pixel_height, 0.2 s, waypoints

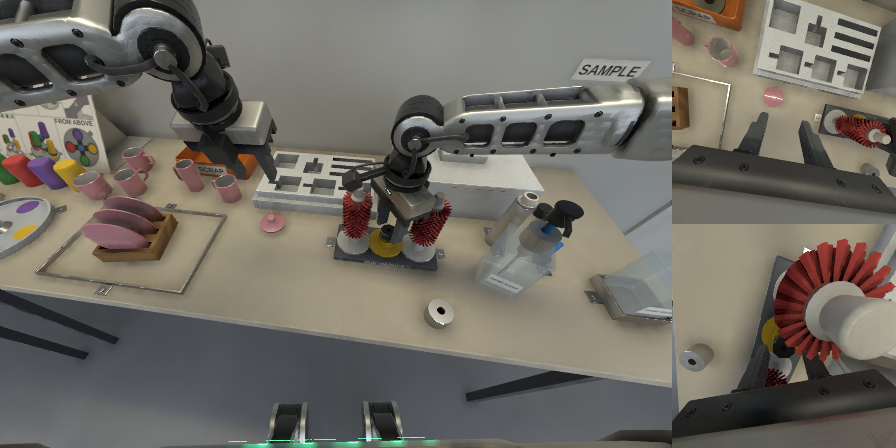R 105 367 298, -1 100 0, -40 -1 92, 42. L -133 249 324, 7 95 30, 99 -3 -14, 44. Base. Head -1 50. Camera 435, 0 76 64, 100 0 0

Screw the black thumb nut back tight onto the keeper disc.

R389227068500465500500 L254170186 B500500500
